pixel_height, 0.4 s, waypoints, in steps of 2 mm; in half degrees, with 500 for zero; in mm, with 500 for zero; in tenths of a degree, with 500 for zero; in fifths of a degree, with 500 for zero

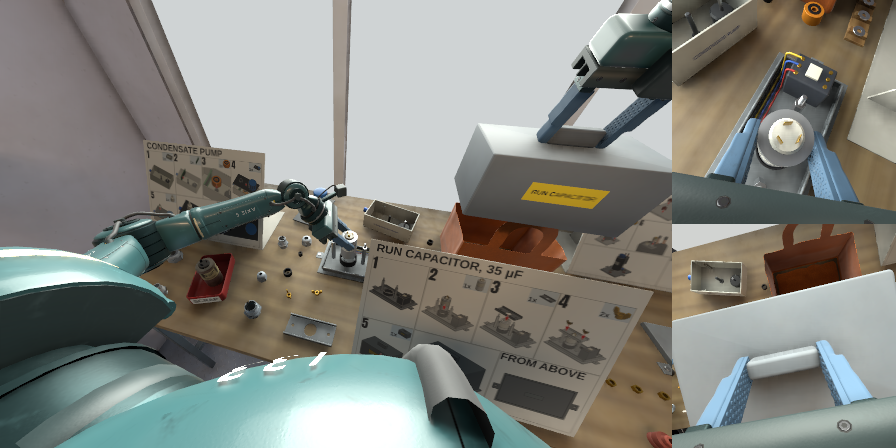R 330 126 307, 7 95 29, 97 0 -24, 59. L 35 467 422, 65 76 1, 1 0 -100, 44. Base. Head 21 44. Camera 1418, 0 69 72, 100 0 0

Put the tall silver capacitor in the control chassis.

R575133647500500500490 L347242469500500500491 B500500500 E499500
